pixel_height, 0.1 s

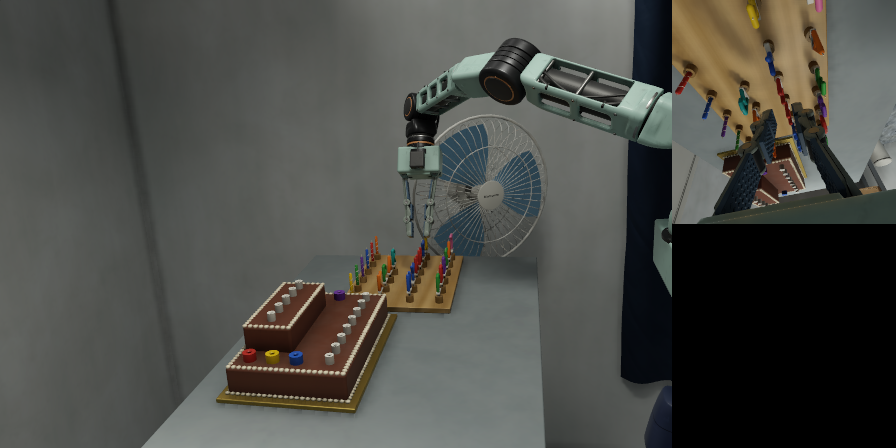R 150 418 1408, -12 90 -42, 96 0 -27, 24. Base. Camera 539, -2 27 96, 100 8 0

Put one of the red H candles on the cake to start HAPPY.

R418239093500500500500 B500500500
